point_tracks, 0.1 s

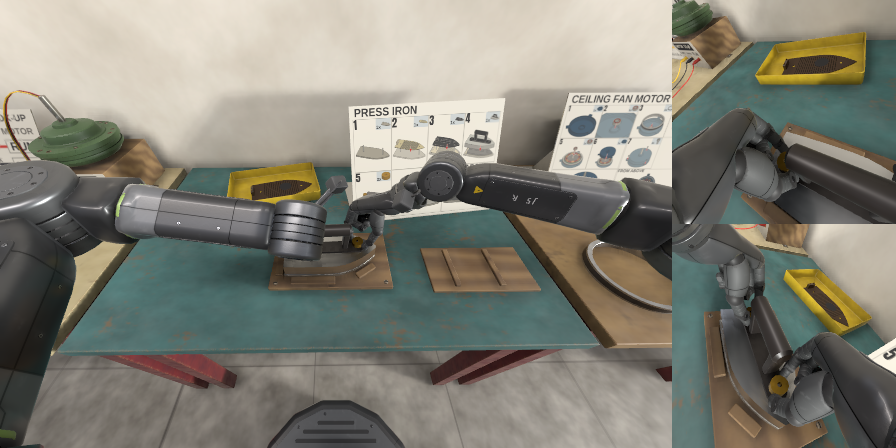R 51 37 519, -18 82 54, -78 -46 43, 11, tips 15 28 124, 15 66 125, 6 43 74, -10 41 66, -21 39 59. L -83 44 512, 19 48 86, 78 46 -43, 11, tips 15 -29 124, 15 -66 125, 6 -44 74, -10 -40 66, -21 -39 59. Base. Head 0 37. Camera 479, 0 -68 -73
0: (371.6, 192.1, 0.454)
1: (363.1, 242.4, 0.512)
2: (351.9, 235.7, 0.526)
3: (0.015, 0.028, 0.124)
4: (0.015, 0.066, 0.125)
5: (0.006, 0.043, 0.074)
6: (-0.010, 0.041, 0.066)
7: (-0.021, 0.039, 0.059)
10: (275.7, 215.4, 0.409)
11: (302.8, 245.9, 0.505)
12: (293.2, 239.2, 0.519)
13: (0.015, -0.029, 0.124)
14: (0.015, -0.066, 0.125)
15: (0.006, -0.044, 0.074)
16: (-0.010, -0.040, 0.066)
17: (-0.021, -0.039, 0.059)
base: (0.000, 0.000, 0.000)
head: (0.000, 0.649)

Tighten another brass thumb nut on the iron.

0: (374.1, 193.6, 0.451)
1: (360.8, 241.8, 0.514)
2: (354.5, 236.8, 0.524)
3: (0.016, 0.041, 0.121)
4: (0.017, 0.054, 0.122)
5: (0.006, 0.044, 0.072)
6: (-0.010, 0.041, 0.063)
7: (-0.020, 0.039, 0.056)
10: (273.0, 212.0, 0.415)
11: (299.9, 245.6, 0.507)
12: (295.8, 239.8, 0.518)
13: (0.016, -0.040, 0.121)
14: (0.017, -0.056, 0.123)
15: (0.006, -0.044, 0.071)
16: (-0.010, -0.040, 0.064)
17: (-0.021, -0.039, 0.056)
